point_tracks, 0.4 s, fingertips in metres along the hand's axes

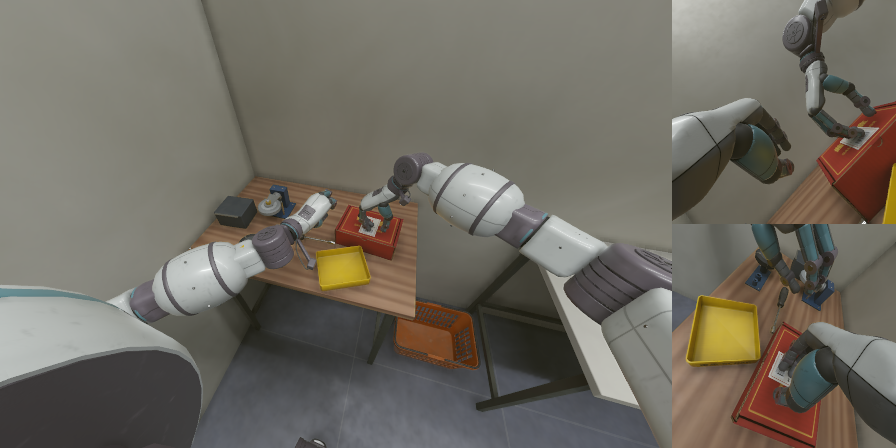R 143 10 793, 19 74 64, -89 -15 43, 29, tips 21 34 153, 30 85 155, 6 82 154. L -30 -46 746, 23 -6 97, -48 86 17, 16, tips 21 -39 153, 30 -76 155, 6 -77 155. Base. Head 22 46. Camera 681, 0 -70 -72
0: (372.6, 198.2, 0.716)
1: (382.2, 226.8, 0.782)
2: (368.7, 224.6, 0.804)
3 thumb: (0.021, 0.034, 0.153)
4 index: (0.030, 0.085, 0.155)
5 middle: (0.006, 0.082, 0.154)
10: (314.6, 209.4, 0.629)
11: (323.4, 213.9, 0.749)
12: (328.6, 204.4, 0.743)
13 thumb: (0.021, -0.039, 0.153)
14 index: (0.030, -0.076, 0.155)
15 middle: (0.006, -0.077, 0.155)
base: (0.000, 0.000, 0.000)
head: (0.383, 0.799)

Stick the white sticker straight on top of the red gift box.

0: (397.7, 190.2, 0.650)
1: (408.6, 222.4, 0.713)
2: (388.3, 219.6, 0.742)
3 thumb: (0.021, 0.026, 0.153)
4 index: (0.030, 0.091, 0.155)
5 middle: (0.006, 0.091, 0.154)
10: (314.8, 209.0, 0.629)
11: (322.0, 216.5, 0.751)
12: (330.3, 201.3, 0.741)
13 thumb: (0.021, -0.028, 0.153)
14 index: (0.030, -0.087, 0.155)
15 middle: (0.006, -0.087, 0.155)
